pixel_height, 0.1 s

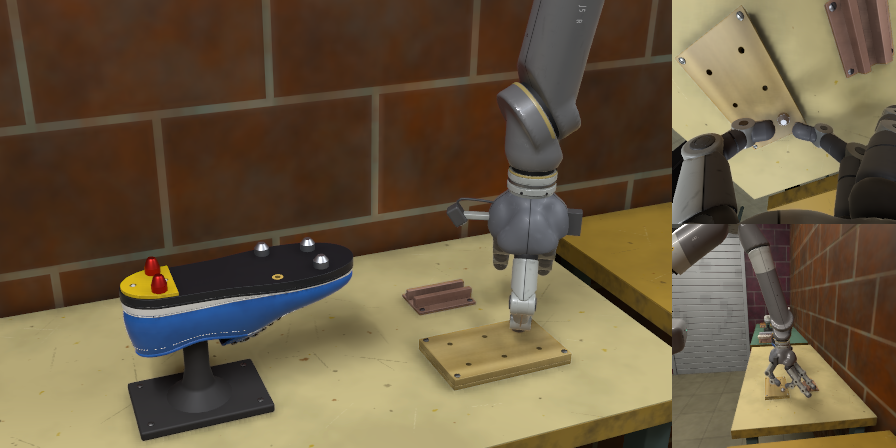R 239 585 1018, 0 100 0, 20 0 98, 21, tips 0 -23 158, 30 125 157, 0 21 161, -30 122 159. Base. Camera 626, 0 41 91, 100 1 0

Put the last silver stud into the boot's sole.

R519314038500500500501t500501500i500500500m500500500r500503497 B500500500
